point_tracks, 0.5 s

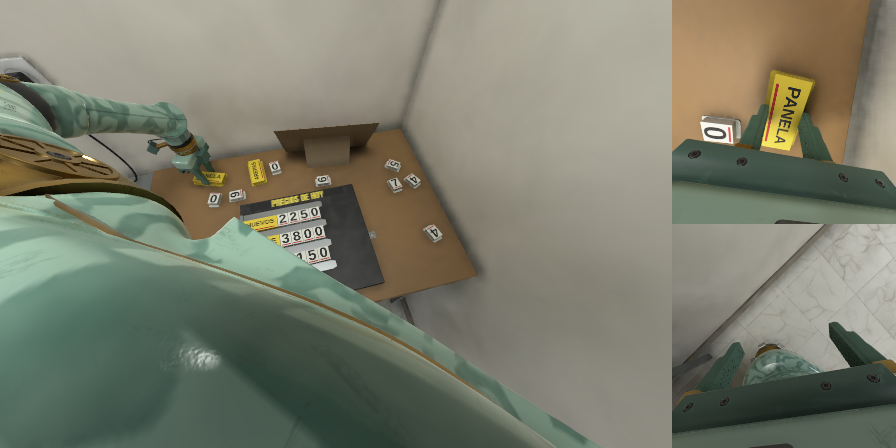R 270 584 659, 32 63 71, -31 78 -55, 110. L -426 -161 746, 0 46 89, 10 -88 46, 39. Base. Head 32 63. Camera 1415, 0 -45 -89
0: (425.7, 421.8, 0.574)
1: (428.6, 395.2, 0.695)
2: (424.8, 451.1, 0.623)
10: (185.8, 147.3, 0.640)
11: (210.2, 167.9, 0.760)
12: (203.8, 181.8, 0.733)
base: (0.000, 0.000, 0.000)
head: (0.557, 1.099)

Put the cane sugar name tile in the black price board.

0: (425.8, 421.9, 0.574)
1: (428.6, 395.2, 0.695)
2: (424.8, 451.2, 0.623)
10: (195.8, 146.8, 0.587)
11: (219.5, 170.2, 0.705)
12: (214.8, 182.7, 0.682)
